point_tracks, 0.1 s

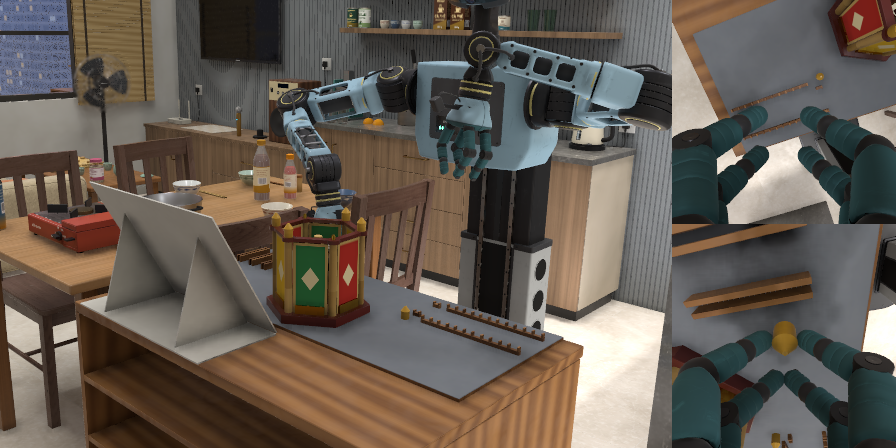R 1 89 1764, 13 99 5, 81 -14 57, 18, tips 18 -16 131, 19 18 131, -19 7 131, -19 -8 131. L 231 -101 1408, -17 97 18, -45 -24 86, 24, tips 19 20 131, 19 -20 131, -19 -20 131, -19 20 131. Base. Camera 590, 2 -97 -25
0: (328.8, 210.4, 1.757)
1: (328.8, 262.3, 1.753)
2: (341.8, 259.7, 1.775)
3: (0.018, -0.016, 0.131)
4: (0.019, 0.018, 0.131)
5: (-0.019, 0.007, 0.131)
6: (-0.019, -0.008, 0.131)
10: (471.3, 105.0, 1.387)
11: (451.5, 166.9, 1.426)
12: (465.3, 170.9, 1.389)
13: (0.019, 0.020, 0.131)
14: (0.019, -0.020, 0.131)
15: (-0.019, -0.020, 0.131)
16: (-0.019, 0.020, 0.131)
base: (0.000, 0.000, 0.000)

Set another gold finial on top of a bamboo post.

0: (327.4, 185.8, 1.734)
1: (329.3, 237.9, 1.734)
2: (336.8, 236.8, 1.743)
3: (0.018, -0.010, 0.129)
4: (0.019, 0.009, 0.128)
5: (-0.019, 0.001, 0.128)
6: (-0.019, -0.001, 0.128)
10: (471.5, 105.0, 1.386)
11: (451.7, 166.9, 1.426)
12: (465.4, 170.9, 1.389)
13: (0.019, 0.019, 0.131)
16: (-0.019, 0.019, 0.131)
